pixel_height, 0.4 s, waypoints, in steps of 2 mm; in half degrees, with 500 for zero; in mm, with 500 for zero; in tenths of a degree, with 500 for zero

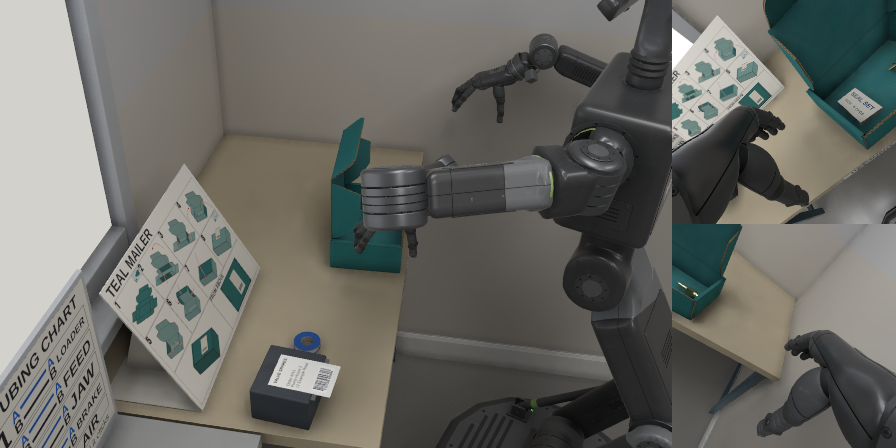R 371 888 1722, -17 99 4, -96 -17 23, 96, tips 15 -12 123, 21 106 124, 4 107 125, -12 107 122, -28 104 103. L 114 934 1214, 0 100 0, 95 0 -31, 90, tips 15 5 124, 21 -99 126, 4 -99 125, -13 -99 122, -28 -99 105. Base. Camera 1901, 0 59 81, 100 -1 0

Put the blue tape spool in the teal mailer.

R477112507500500500500t500500500i500500500m500500500r500500500l500501499 L331284480500503501501t500500500i500501500m500500500r500500500l500500500 B500500500
